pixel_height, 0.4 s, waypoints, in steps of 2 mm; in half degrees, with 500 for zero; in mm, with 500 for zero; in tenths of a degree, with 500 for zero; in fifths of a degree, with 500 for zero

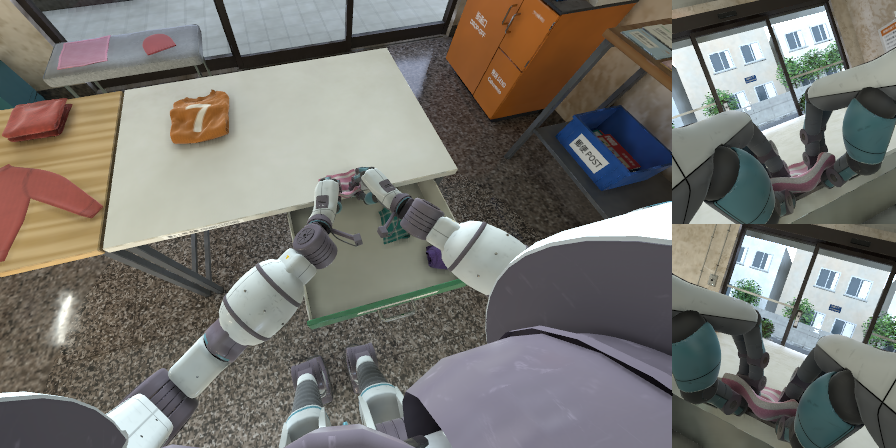R 62 693 457, -44 82 36, -31 -52 80, 1, tips 19 51 151, 27 69 154, 6 76 153. L 3 693 438, 21 82 53, 13 52 -85, 0, tips 23 -51 150, 29 -71 154, 6 -70 153. Base. Head -15 64. Camera 1512, 0 90 44, 100 0 0

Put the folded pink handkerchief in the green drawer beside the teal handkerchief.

R355189411499500500499t506525489i502479491m500492497 L336194411499500500501t502477490i500519493m500508497 B500500500 E501500
